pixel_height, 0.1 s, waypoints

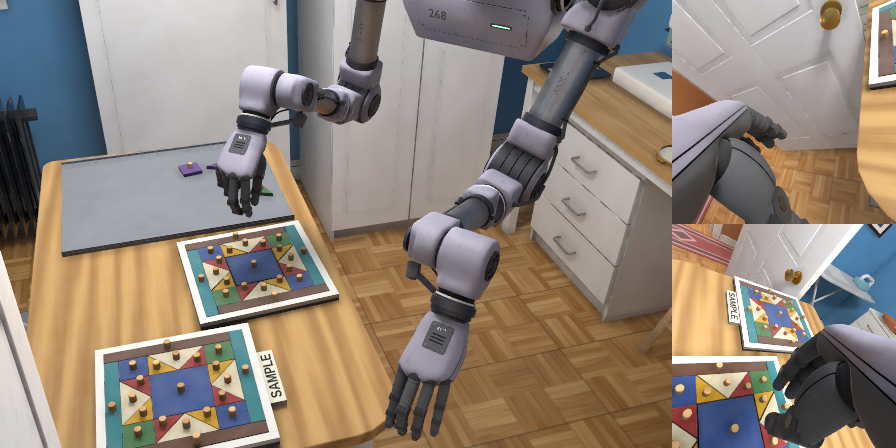R -153 727 1136, 0 100 0, -37 0 -93, 23, tips 15 28 125, 22 66 126, 5 66 125, -11 40 66, -27 38 59. L 128 790 717, 0 100 0, 54 0 84, 96, tips 15 12 123, 26 -105 124, 5 -106 125, -16 -106 122, -40 -102 103. Base. Camera 894, 1 56 83, 100 -1 0

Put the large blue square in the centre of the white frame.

done
